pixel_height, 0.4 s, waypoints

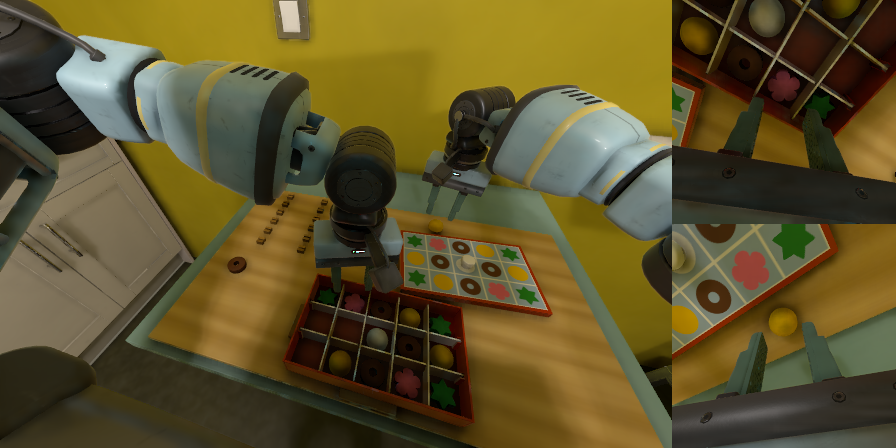R 232 343 402, 0 100 0, -86 0 51, 36. L 27 339 217, 0 100 -1, -100 0 -6, 40. Base. Head 15 44. Camera 409, 0 69 72, 100 0 0

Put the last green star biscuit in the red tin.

R440210066 L343240075500482500500 B500500500
